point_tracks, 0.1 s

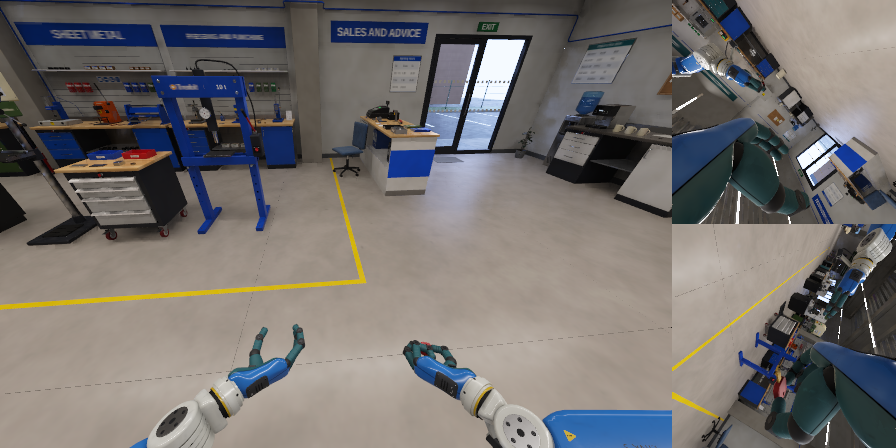R 217 292 549, 16 -20 97, -98 -10 15, 11, tips 17 27 107, 18 64 108, 6 44 67. L -133 257 528, 0 -46 89, -100 0 0, 59, tips 15 -10 125, 21 -84 126, 4 -84 125. Base. Head 0 32. Camera 1489, 0 -85 -53
0: (437.1, 386.4, 0.433)
1: (430.3, 343.1, 0.547)
2: (417.0, 340.9, 0.551)
3: (0.017, 0.027, 0.107)
4: (0.018, 0.064, 0.108)
5: (0.006, 0.044, 0.067)
10: (264.4, 389.0, 0.421)
11: (261.8, 332.2, 0.528)
12: (295.5, 332.2, 0.528)
13: (0.015, -0.010, 0.125)
14: (0.021, -0.084, 0.126)
15: (0.004, -0.084, 0.125)
base: (0.000, 0.000, 0.000)
head: (0.001, 0.560)

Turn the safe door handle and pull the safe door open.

0: (436.7, 385.5, 0.435)
1: (429.4, 342.5, 0.549)
2: (417.3, 340.5, 0.553)
3: (0.016, 0.029, 0.106)
4: (0.019, 0.060, 0.107)
10: (264.7, 388.1, 0.423)
11: (262.1, 331.7, 0.530)
12: (295.7, 331.8, 0.530)
13: (0.015, -0.009, 0.125)
base: (0.030, 0.000, 0.001)
